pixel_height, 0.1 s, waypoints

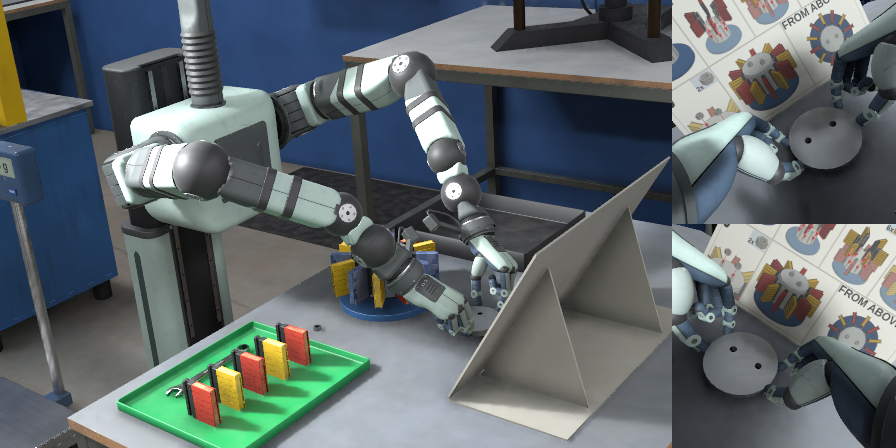R 126 769 1429, 25 93 28, 77 -1 -64, 14, tips 13 20 104, 13 58 105, 5 36 62, -8 28 56. L 187 769 1506, -24 93 -28, -77 -1 64, 15, tips 12 -21 104, 12 -59 106, 5 -37 62, -8 -28 56. Base. Camera 784, -3 37 93, 100 9 0

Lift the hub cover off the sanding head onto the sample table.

R447303070490500508499t502500501i500499500m500500501r500500500 L492272065510500491499t501500500i501502500m500500499r500500500
